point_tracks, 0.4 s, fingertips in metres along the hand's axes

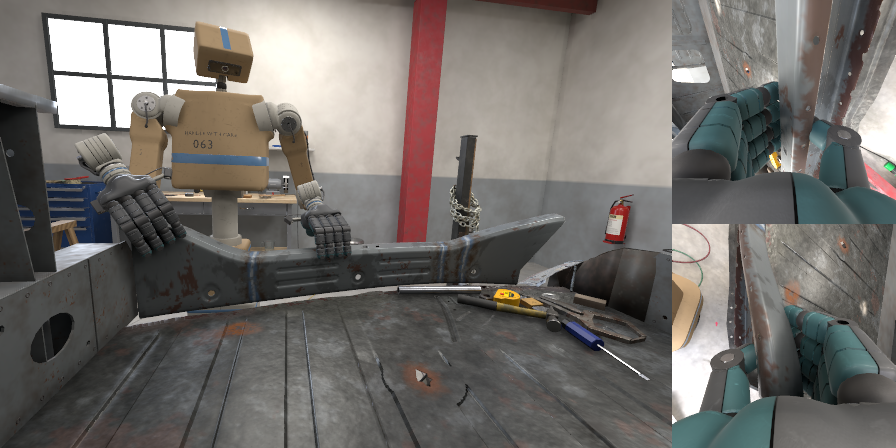R -420 36 760, 60 80 -5, 37 -33 -87, 1, tips 0 -18 179, 43 9 184, 14 9 184, -14 9 184, -43 9 184. L -10 87 954, 31 74 -59, -25 66 71, 7, tips 0 23 179, 43 -10 182, 14 -10 182, -14 -10 182, -43 -10 182. Camera 1217, 4 -98 -18
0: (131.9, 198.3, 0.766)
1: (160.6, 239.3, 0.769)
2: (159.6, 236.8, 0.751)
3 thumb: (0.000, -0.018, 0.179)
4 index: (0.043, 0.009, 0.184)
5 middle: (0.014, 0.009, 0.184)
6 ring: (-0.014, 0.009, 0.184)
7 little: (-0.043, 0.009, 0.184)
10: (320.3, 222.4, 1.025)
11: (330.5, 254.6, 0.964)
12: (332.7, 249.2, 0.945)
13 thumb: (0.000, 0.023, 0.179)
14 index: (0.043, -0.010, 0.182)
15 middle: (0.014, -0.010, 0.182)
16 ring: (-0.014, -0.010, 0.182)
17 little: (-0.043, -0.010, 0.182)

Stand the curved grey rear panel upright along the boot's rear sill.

0: (129.4, 201.4, 0.764)
1: (158.0, 242.4, 0.766)
2: (157.4, 239.8, 0.749)
3 thumb: (0.000, 0.002, 0.170)
4 index: (0.043, -0.006, 0.177)
5 middle: (0.014, -0.006, 0.176)
6 ring: (-0.014, -0.002, 0.179)
7 little: (-0.043, -0.002, 0.179)
10: (320.2, 222.0, 1.023)
11: (331.2, 253.5, 0.960)
12: (332.8, 249.5, 0.946)
13 thumb: (0.000, -0.001, 0.169)
14 index: (0.043, -0.005, 0.179)
15 middle: (0.014, -0.005, 0.179)
16 ring: (-0.014, -0.005, 0.179)
17 little: (-0.043, -0.005, 0.179)
